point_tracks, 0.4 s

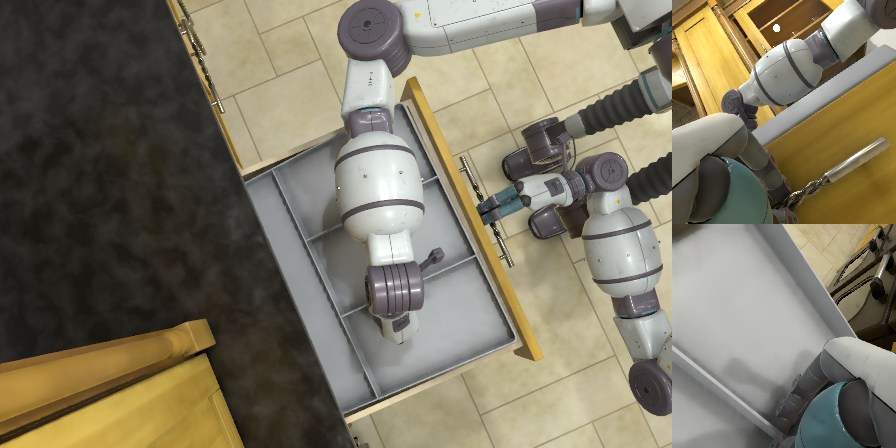R 85 149 1334, -30 -21 93, 36 88 31, 0, tips 22 49 152, 30 68 153, 6 69 153. L 309 -26 1419, -80 39 46, 46 -10 88, 0, tips 22 -52 152, 29 -69 153, 5 -69 153. Camera 2196, 0 -10 -99
0: (403.2, 320.1, 1.223)
1: (377.0, 295.0, 1.331)
2: (380.4, 303.7, 1.338)
3: (0.022, 0.049, 0.152)
4: (0.030, 0.068, 0.153)
5: (0.006, 0.069, 0.153)
10: (538.2, 186.2, 1.363)
11: (485.5, 210.0, 1.428)
12: (482.8, 210.8, 1.410)
13: (0.022, -0.052, 0.152)
14: (0.029, -0.069, 0.153)
15: (0.005, -0.069, 0.153)

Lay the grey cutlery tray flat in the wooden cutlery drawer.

0: (401.2, 320.7, 1.265)
1: (370.0, 298.4, 1.370)
2: (373.0, 306.9, 1.376)
3: (0.021, 0.079, 0.137)
4: (0.029, 0.050, 0.145)
5: (0.006, 0.066, 0.152)
10: (541.7, 185.6, 1.360)
11: (488.6, 209.4, 1.424)
12: (486.0, 210.2, 1.407)
13: (0.025, -0.081, 0.138)
14: (0.029, -0.049, 0.145)
15: (0.006, -0.062, 0.150)
